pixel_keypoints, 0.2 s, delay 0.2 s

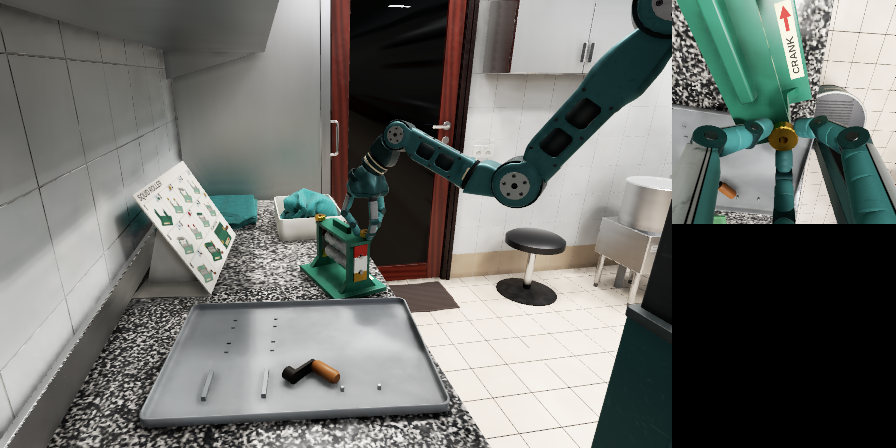R 74 17 1004, 0 94 33, 96 10 -26, 25, tips 0 -21 152, 17 10 152, -18 10 151. Base. Camera 1358, 1 -94 -33

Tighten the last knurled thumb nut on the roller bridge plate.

R531437500518509493540509507t500497499i503502500m497502500 B500500500
